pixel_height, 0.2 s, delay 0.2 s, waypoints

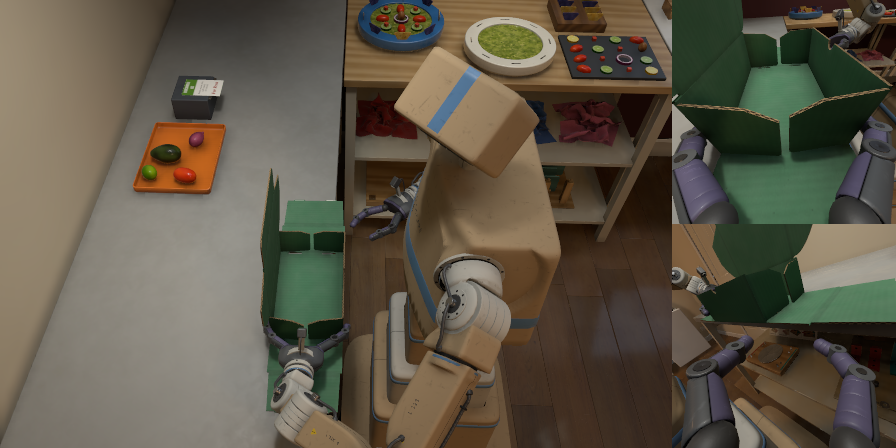R 71 1216 1033, -80 11 -58, -52 35 78, 71, tips 0 -44 147, 0 44 147. L -66 1185 734, 6 35 94, 100 0 -7, 126, tips 0 88 136, 0 -89 136. Base. Camera 1219, 0 76 65, 100 0 0

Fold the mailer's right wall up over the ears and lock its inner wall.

R363228004501500501501t500500499i500499501 L309323034500500500500t500494504i500509505 B500500500
